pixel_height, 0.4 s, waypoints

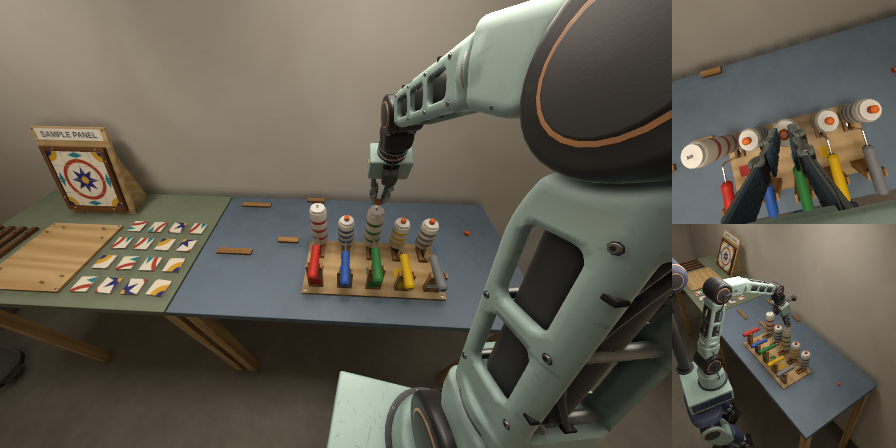R 127 417 517, 2 95 31, 100 0 -5, 16. Base. Camera 675, 0 72 70, 100 0 0

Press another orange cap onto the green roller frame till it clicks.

R378198254500500500484 B500500500
